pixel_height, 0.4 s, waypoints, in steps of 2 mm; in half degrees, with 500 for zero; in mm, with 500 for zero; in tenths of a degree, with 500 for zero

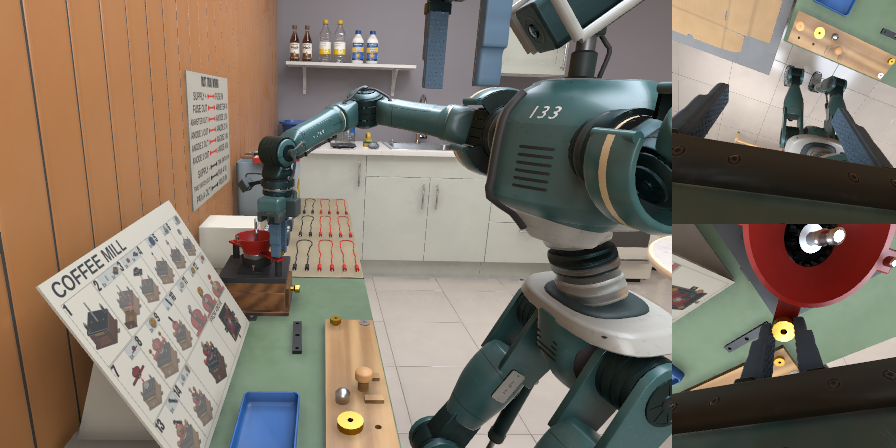R -114 316 934, 1 100 0, 26 0 97, 21. L 112 -25 451, 0 100 0, -16 0 99, 110. Base. Camera 1224, 1 26 96, 100 -3 0

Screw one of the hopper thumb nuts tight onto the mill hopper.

R277248454500600501479 L455074624
